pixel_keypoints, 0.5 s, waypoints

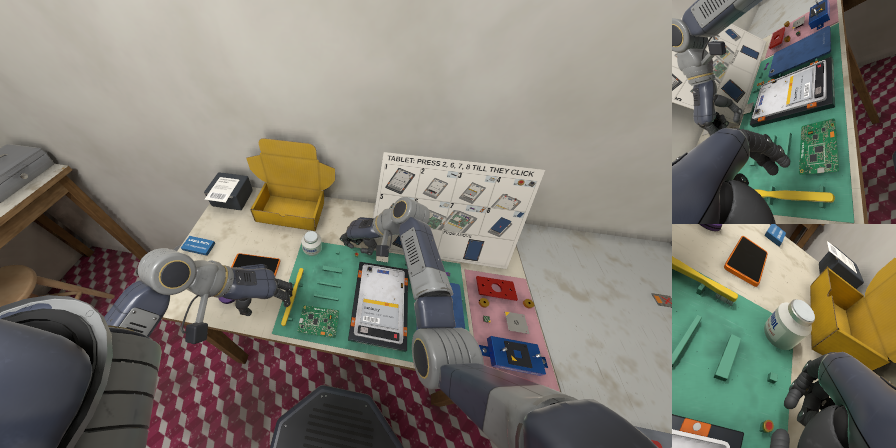R 65 79 789, 0 63 78, -90 -33 27, 10, tips 17 29 106, 18 65 107, 6 43 74, -10 40 66, -21 39 60. L -158 186 589, 1 63 78, -94 26 -21, 71, tips 15 -4 124, 24 -89 126, 6 -90 125, -10 -40 66, -22 -39 59. Base. Camera 697, 0 -63 -78

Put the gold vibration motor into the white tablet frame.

R522509531525547526514539529t500500500i500500500m500500499r500500500l500500500 L417584501413629502449611499t500500500i500500500m500500500r500500500l500500500 B500500500
